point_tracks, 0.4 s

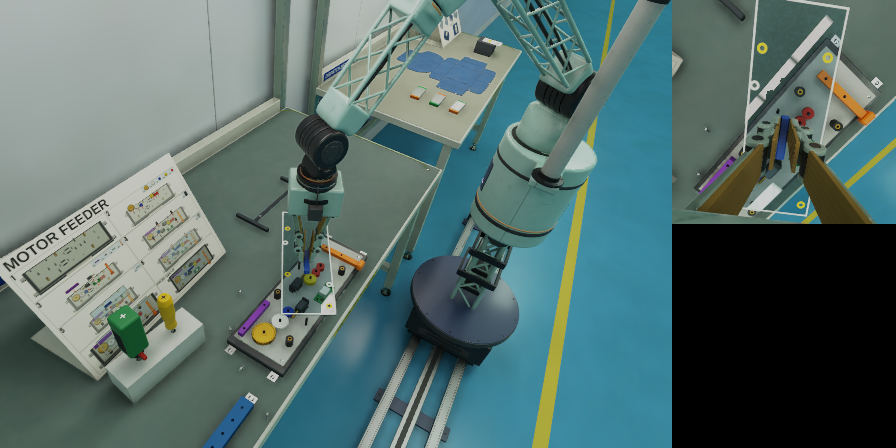R -76 73 1081, -14 72 68, 99 4 15, 13. Base. Camera 1705, 13 -72 -68
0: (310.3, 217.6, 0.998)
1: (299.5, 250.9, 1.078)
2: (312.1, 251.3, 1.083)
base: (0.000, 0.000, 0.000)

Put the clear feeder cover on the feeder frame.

0: (310.2, 233.1, 0.965)
1: (300.2, 265.2, 1.047)
2: (311.2, 268.3, 1.045)
